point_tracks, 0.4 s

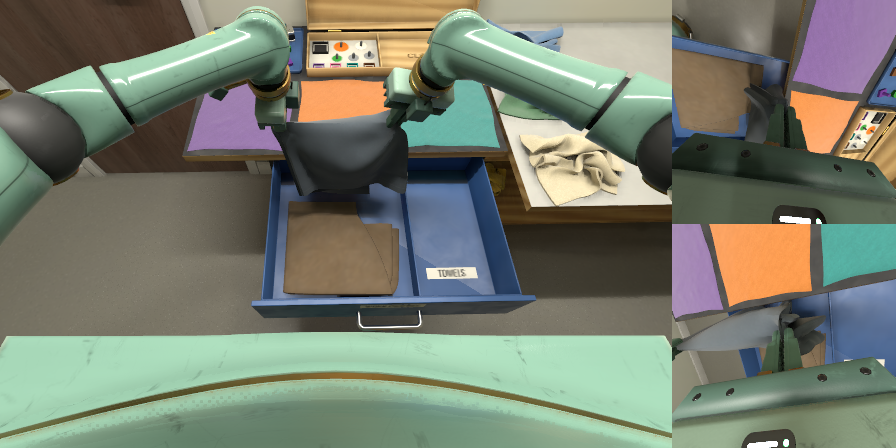R 117 -206 640, -26 21 94, 97 5 25, 4. L -114 -202 642, -5 22 98, 0 -98 22, 4. Base. Head 0 63. Camera 1441, 0 -45 -89
0: (424.7, 83.1, 0.527)
1: (387.8, 119.3, 0.637)
2: (398.7, 120.9, 0.643)
10: (269.4, 84.2, 0.525)
11: (278.7, 117.1, 0.645)
12: (278.2, 127.8, 0.640)
base: (0.000, 0.000, 0.000)
head: (-0.001, 1.098)

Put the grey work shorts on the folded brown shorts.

0: (419.6, 110.0, 0.553)
1: (385.5, 140.5, 0.663)
2: (396.0, 141.7, 0.669)
10: (272.2, 110.8, 0.550)
11: (280.6, 137.9, 0.670)
12: (280.0, 148.8, 0.664)
head: (0.000, 1.096)
